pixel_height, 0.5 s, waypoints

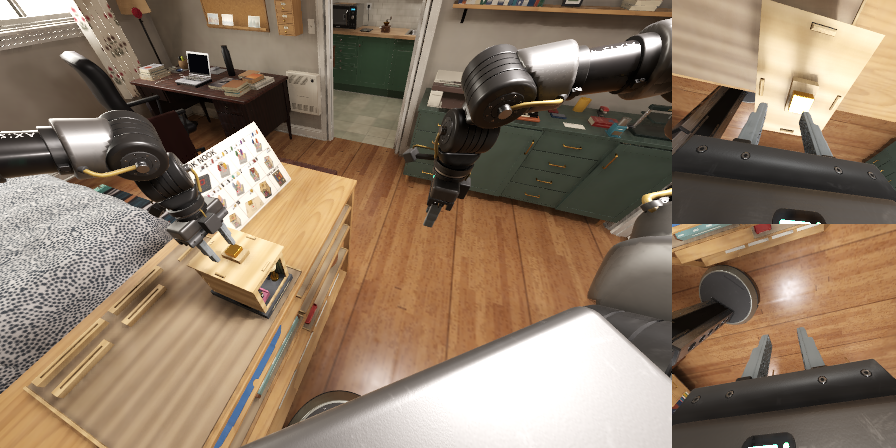R 225 398 385, 0 100 0, 38 0 93, 37. L -281 466 336, 18 98 -7, 38 0 93, 46. Base. Head -18 48. Camera 718, 0 74 67, 100 0 0

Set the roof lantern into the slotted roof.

R429214321500500500500 L190262297500500500500 B500500500 E500500
